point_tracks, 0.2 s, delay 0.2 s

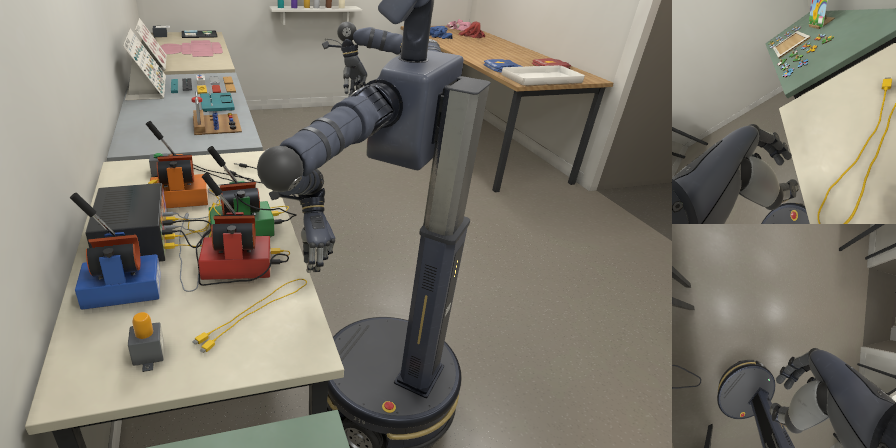R 52 -503 1943, -14 97 -19, 49 23 84, 28, tips 15 25 124, 24 68 126, 6 68 125, -10 40 66, -22 39 60. L -71 106 1358, -14 86 49, -37 -50 78, 28, tips 15 -25 124, 23 -68 125, 6 -68 125, -10 -40 66, -21 -39 60. Base. Camera 1711, 4 -85 -52
0: (352.7, 63.8, 1.965)
1: (345.5, 89.5, 1.923)
2: (351.3, 95.0, 1.963)
3: (0.015, 0.025, 0.124)
4: (0.024, 0.068, 0.126)
5: (0.006, 0.068, 0.125)
6: (-0.010, 0.040, 0.066)
7: (-0.022, 0.039, 0.060)
10: (313.8, 223.9, 1.300)
11: (305.7, 257.4, 1.377)
12: (311.5, 267.4, 1.339)
13: (0.015, -0.025, 0.124)
14: (0.023, -0.068, 0.125)
15: (0.006, -0.068, 0.125)
16: (-0.010, -0.040, 0.066)
17: (-0.021, -0.039, 0.060)
base: (0.000, 0.000, 0.000)

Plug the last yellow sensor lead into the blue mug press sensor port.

0: (352.5, 63.9, 1.966)
1: (345.3, 89.5, 1.924)
2: (351.1, 95.1, 1.964)
3: (0.015, 0.025, 0.125)
6: (-0.010, 0.040, 0.067)
7: (-0.021, 0.039, 0.060)
10: (314.1, 224.0, 1.299)
11: (306.0, 257.5, 1.376)
12: (311.8, 267.4, 1.339)
base: (0.065, 0.007, 0.214)
